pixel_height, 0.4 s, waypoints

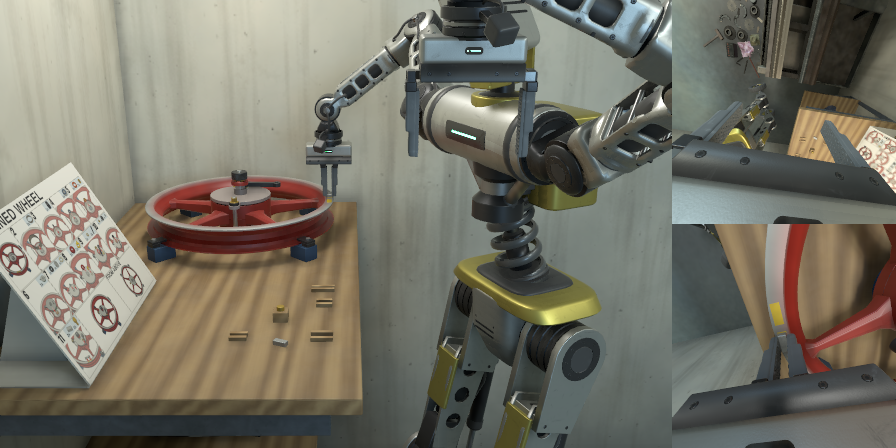R -22 509 1757, 0 100 0, -100 0 2, 11. L 146 183 812, 0 100 0, -100 0 7, 110. Base. Camera 616, 0 32 95, 100 1 0

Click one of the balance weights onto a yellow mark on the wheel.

R329190107500500500515 L466144433 B500500500
